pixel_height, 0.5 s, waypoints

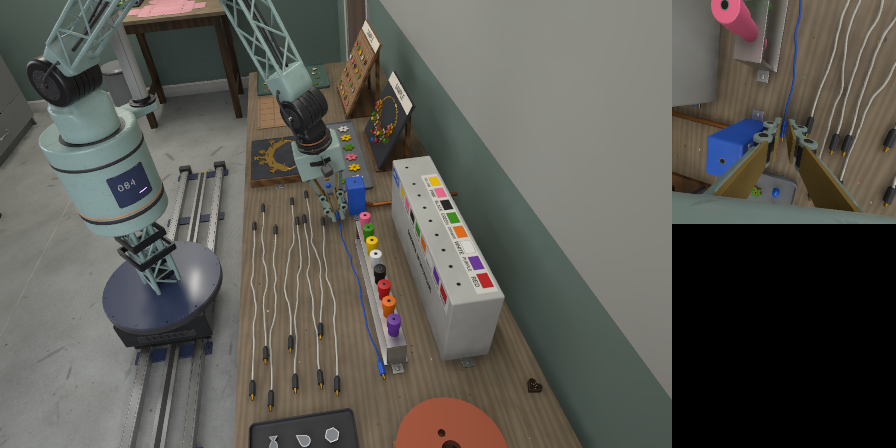R -52 817 975, 16 99 5, -97 17 -17, 11. Camera 844, -4 66 75, 100 7 0

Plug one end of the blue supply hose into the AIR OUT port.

R317189099522546515489
